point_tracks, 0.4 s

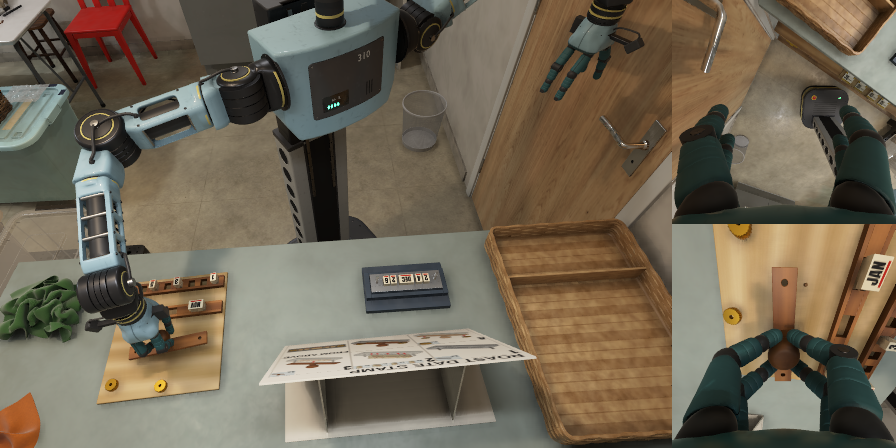R -374 243 820, 4 60 80, -24 -77 60, 3, tips 20 -9 129, 19 11 130, -19 13 130, -19 -13 130. L 528 -322 861, 4 60 80, -84 46 -30, 112, tips 19 66 131, 19 -66 131, -19 -66 131, -19 66 131. Base. Camera 863, -5 -60 -80
0: (133.7, 313.4, 0.725)
1: (159.5, 342.1, 0.813)
2: (159.9, 331.7, 0.827)
3: (0.020, -0.009, 0.129)
4: (0.019, 0.011, 0.130)
5: (-0.019, 0.013, 0.130)
6: (-0.019, -0.013, 0.130)
10: (597.9, 25.0, 0.765)
11: (551.5, 89.7, 0.841)
12: (589.8, 69.2, 0.881)
13: (0.019, 0.066, 0.131)
14: (0.019, -0.066, 0.131)
15: (-0.019, -0.066, 0.131)
16: (-0.019, 0.066, 0.131)
base: (0.000, 0.000, 0.000)

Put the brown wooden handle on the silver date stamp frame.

0: (161.6, 287.8, 0.687)
1: (185.5, 320.2, 0.777)
2: (185.7, 311.2, 0.789)
3: (0.019, -0.002, 0.126)
4: (0.019, -0.002, 0.123)
5: (-0.019, -0.002, 0.123)
6: (-0.019, 0.002, 0.123)
10: (597.8, 24.8, 0.766)
11: (551.5, 89.6, 0.842)
12: (589.7, 69.1, 0.881)
